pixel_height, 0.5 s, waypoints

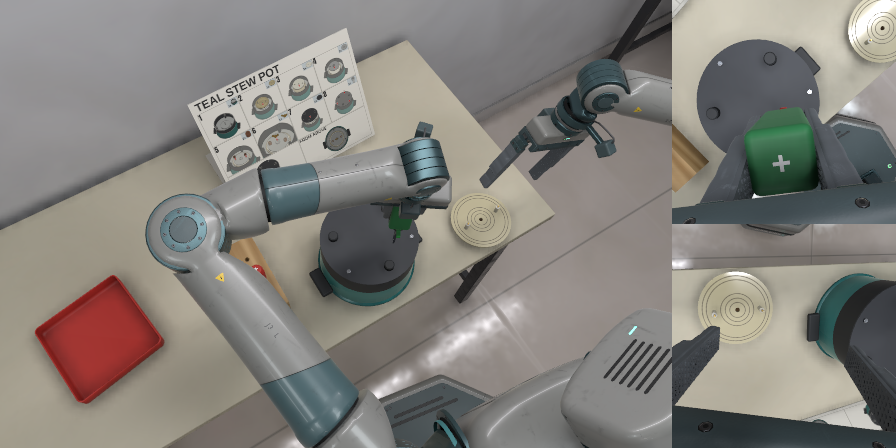R 361 960 556, -32 94 -12, -88 -34 -33, 128. L 122 920 455, 0 98 20, 100 1 -6, 42. Base. Camera 1227, 0 91 42, 100 0 0

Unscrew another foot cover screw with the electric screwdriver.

R510175267500499499500 L422199306500500499490 B500500500
